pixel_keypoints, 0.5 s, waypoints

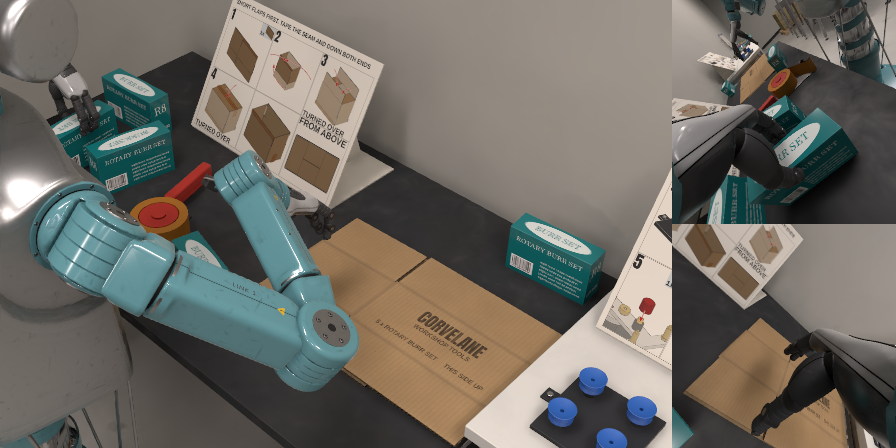R -66 35 1611, 0 77 63, 73 -44 53, 96, tips 15 -12 123, 21 106 124, 4 106 125. L -523 -203 1988, 0 77 63, -78 -40 49, 44, tips 15 -17 124, 21 -76 126, 4 -76 125. Base. Camera 1984, 0 -77 -64

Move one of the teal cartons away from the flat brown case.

R457443500 L231276502230344503253363501t500506500i500495500m500495500 B500500500
